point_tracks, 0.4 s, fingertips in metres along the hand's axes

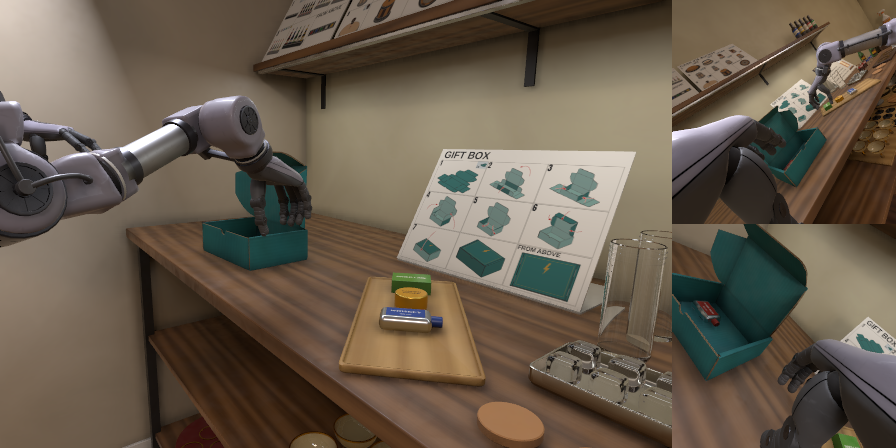R -114 -1 812, 5 96 28, 49 -27 83, 54, tips 15 12 124, 24 81 125, 5 81 125, -14 81 122, -35 82 109. L -582 -118 940, 42 88 19, -90 43 1, 96, tips 15 12 123, 26 -106 124, 5 -107 126, -16 -106 122, -40 -103 103. Base. Camera 266, 1 -98 -18
0: (269.1, 159.3, 0.779)
1: (262.8, 227.6, 0.782)
2: (286.4, 217.2, 0.843)
3 thumb: (0.015, 0.012, 0.124)
4 index: (0.024, 0.081, 0.125)
5 middle: (0.005, 0.081, 0.125)
6 ring: (-0.014, 0.081, 0.122)
7 little: (-0.035, 0.082, 0.109)
10: (41.2, 118.9, 0.916)
11: (47.9, 180.9, 0.940)
12: (95.2, 158.2, 0.939)
13 thumb: (0.015, 0.012, 0.123)
14 index: (0.026, -0.106, 0.124)
15 middle: (0.005, -0.107, 0.126)
16 ring: (-0.016, -0.106, 0.122)
17 little: (-0.040, -0.103, 0.103)
base: (0.000, 0.000, 0.000)

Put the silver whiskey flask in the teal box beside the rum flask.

0: (268.7, 159.7, 0.779)
1: (262.3, 228.0, 0.781)
2: (286.1, 217.6, 0.843)
10: (40.7, 119.0, 0.916)
11: (47.5, 181.0, 0.939)
12: (94.7, 158.3, 0.939)
14 index: (0.026, -0.106, 0.125)
16 ring: (-0.016, -0.107, 0.122)
base: (-0.004, -0.046, -0.157)
